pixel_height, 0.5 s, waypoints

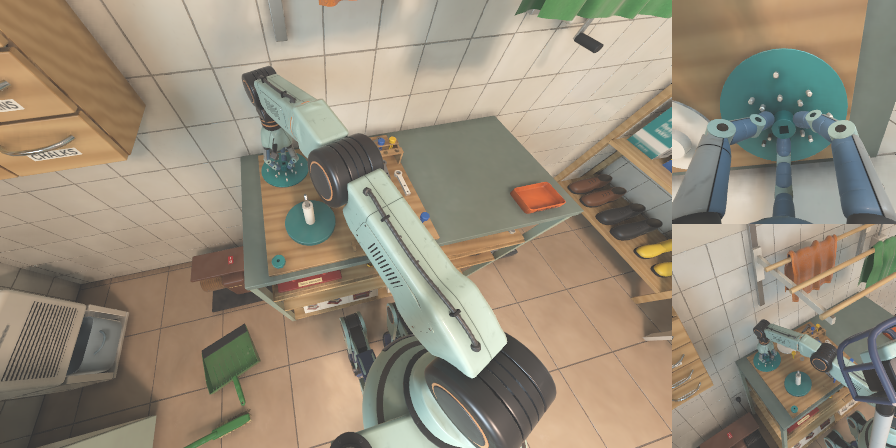R -177 556 557, 0 100 0, -91 0 41, 26, tips 0 -22 146, 18 10 147, -18 10 147. Base. Camera 596, 0 87 50, 100 0 0

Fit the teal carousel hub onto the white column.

R282158070499501499481t500512495i484491491m516491492 B500500500
